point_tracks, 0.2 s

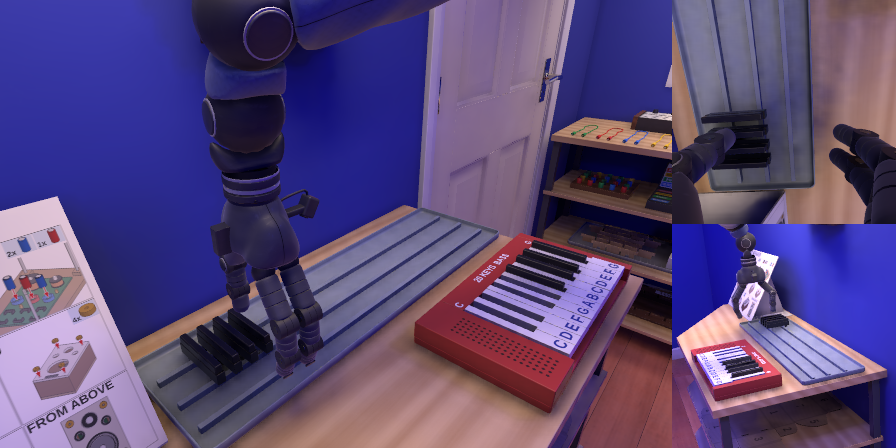R -87 126 546, 1 89 46, 62 36 -70, 112, tips 0 -68 177, 15 66 178, -15 66 178. Base. Camera 438, -3 -90 -43
0: (256.6, 240.3, 0.491)
1: (240.1, 298.7, 0.592)
2: (294.5, 353.8, 0.500)
3: (0.000, -0.068, 0.177)
4: (0.015, 0.066, 0.178)
5: (-0.015, 0.066, 0.178)
base: (0.000, 0.000, 0.000)

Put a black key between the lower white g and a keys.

0: (211.8, 251.8, 0.479)
1: (201.7, 308.9, 0.580)
2: (250.7, 368.2, 0.488)
4: (0.015, 0.067, 0.178)
